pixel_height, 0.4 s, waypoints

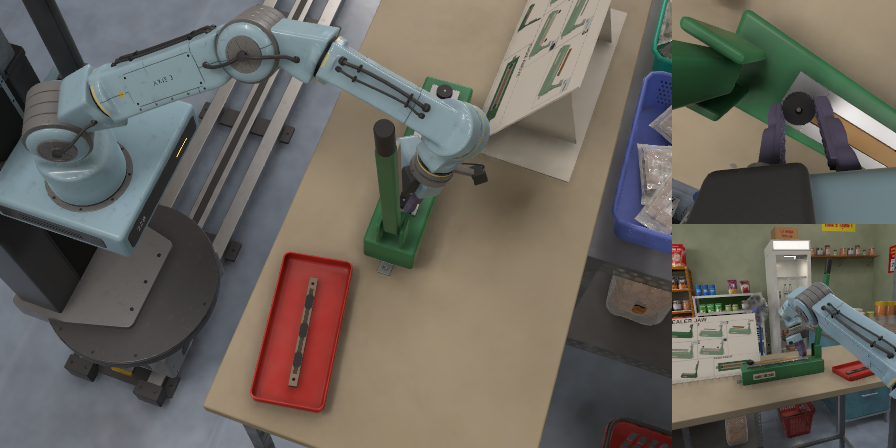R 85 1236 674, -31 94 -12, -39 -1 92, 26. Base. Camera 1329, -3 89 46, 100 3 0

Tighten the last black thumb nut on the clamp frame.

R405206092499540500511 B500500500
